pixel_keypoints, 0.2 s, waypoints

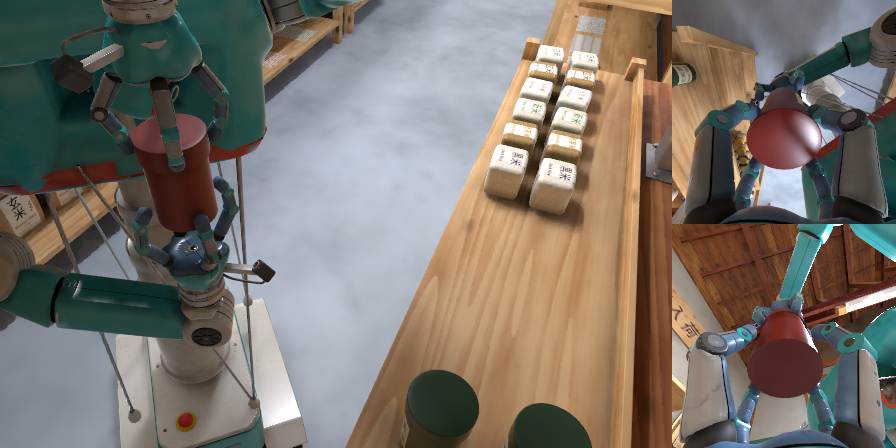R -175 -26 574, 2 -74 -67, -63 -53 56, 75, tips 0 -46 123, 46 0 123, 0 42 123, -42 0 123. L -169 -89 516, -3 74 68, -94 21 -27, 69, tips 0 42 123, 42 0 123, 0 -40 122, -41 0 123. Camera 599, 3 -73 -68

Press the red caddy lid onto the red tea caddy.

R363571500369503494326432504t500496500i503500500m500507500r492500500 L315135435302332450381315444t500473492i462496485m500538484r538496485
